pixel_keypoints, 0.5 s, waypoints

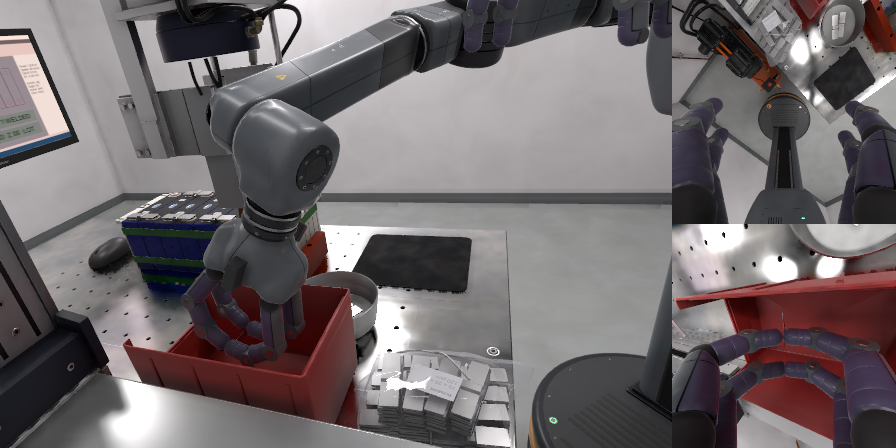R -127 150 515, -31 83 46, 87 45 -22, 0, tips 22 -10 155, 22 9 156, -22 8 155, -22 -8 155. L 214 -191 397, 14 90 42, -43 -33 84, 151, tips 22 88 176, 22 -88 176, -22 -88 176, -22 88 176. Camera 415, -13 -90 -42

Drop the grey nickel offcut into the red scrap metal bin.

R421570504395674502405684504 L729078501
